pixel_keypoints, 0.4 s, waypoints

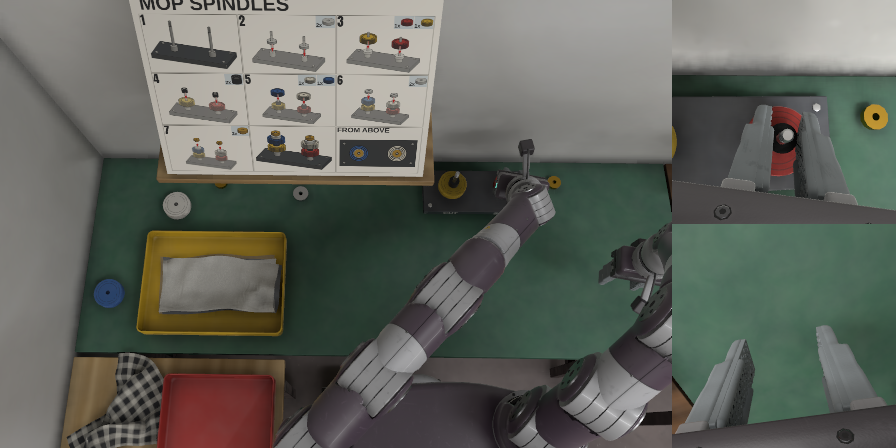R 550 107 1182, 0 33 94, -98 -18 7, 49. L 375 -101 1292, 12 -31 94, 98 18 -6, 21. Base. Camera 1287, -1 -32 -95

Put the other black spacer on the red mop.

R810556500 L683452508678432508669429507 B500500500
